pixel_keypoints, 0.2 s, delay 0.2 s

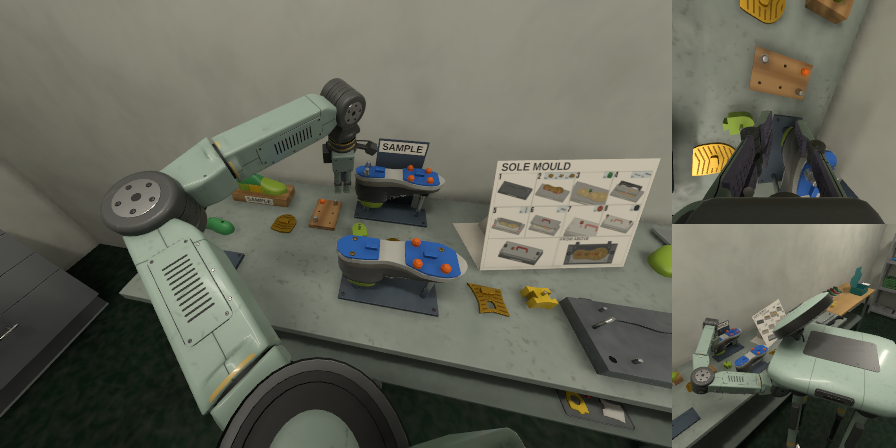R 17 -121 654, 2 45 89, -6 -89 45, 30. Base. Head -12 45. Camera 1349, 0 -71 -71

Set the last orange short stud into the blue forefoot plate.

R489395665494447629486433627 B500500500 E499500
